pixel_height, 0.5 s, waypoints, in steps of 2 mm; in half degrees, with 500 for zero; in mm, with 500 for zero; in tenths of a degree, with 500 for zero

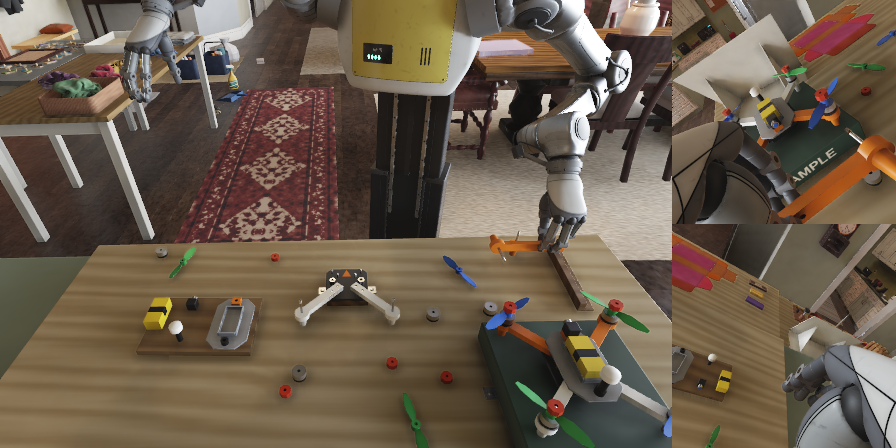R -396 282 913, 0 100 0, -37 0 -93, 104, tips 9 -10 133, 25 112 135, 7 113 135, -11 113 131. L 430 561 675, -4 100 -1, 4 2 100, 7, tips 16 -37 134, 26 -61 135, 6 -59 135, -11 -46 60. Base. Camera 1532, -2 59 80, 100 3 0

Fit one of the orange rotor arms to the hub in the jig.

R162086625500500500500 L545238492500500500493t500480492i498509496m499511494r500501501 B500500500
